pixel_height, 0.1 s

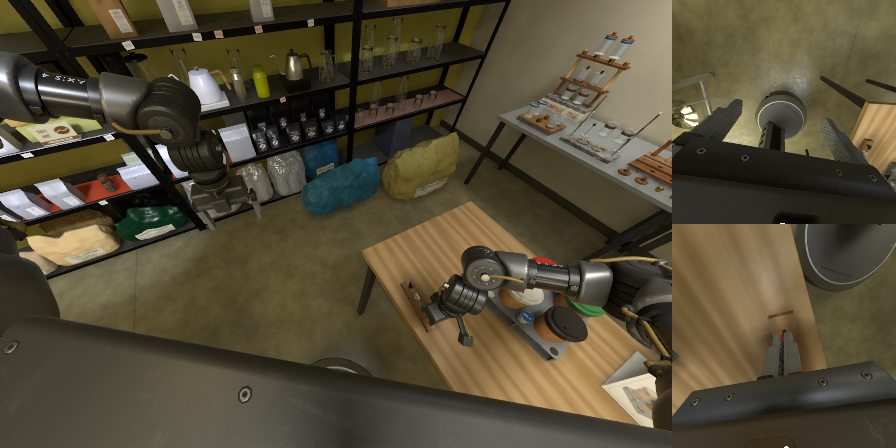R 299 722 187, 0 100 0, -94 0 -33, 3. L -265 465 371, 0 100 0, 95 0 30, 110. Base. Camera 776, 0 80 61, 100 0 0

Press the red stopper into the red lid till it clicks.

R444310099500499500497 L235218312
